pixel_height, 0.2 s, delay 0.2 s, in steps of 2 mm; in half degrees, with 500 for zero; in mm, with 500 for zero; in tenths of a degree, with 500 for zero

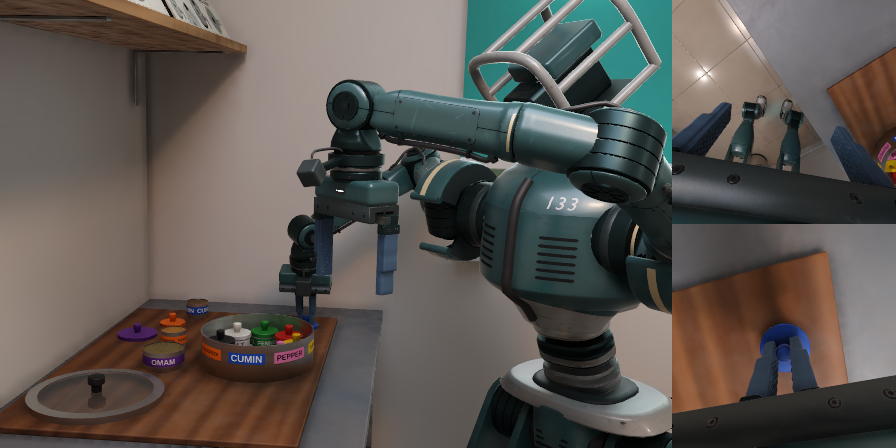R -55 467 1628, 2 97 25, 100 0 -9, 14. L 26 208 922, 0 100 0, -61 0 79, 110. Base. Camera 1361, 0 15 99, 100 -3 0

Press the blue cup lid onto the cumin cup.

R300287480499493500486 L351273577500500500500 B500500500
